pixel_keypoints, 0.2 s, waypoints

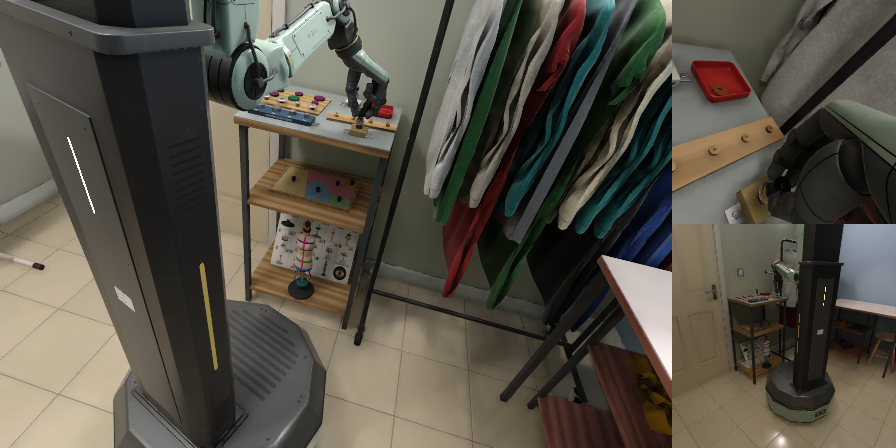R 71 -311 963, -12 79 60, 94 -10 33, 12, tips 17 39 148, 31 67 149, 8 72 150, -14 52 67. Base. Camera 1209, 13 -79 -60

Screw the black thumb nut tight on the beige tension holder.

R533261499521330500529330496t505512496i499496499m500492497r500499500 B500500500
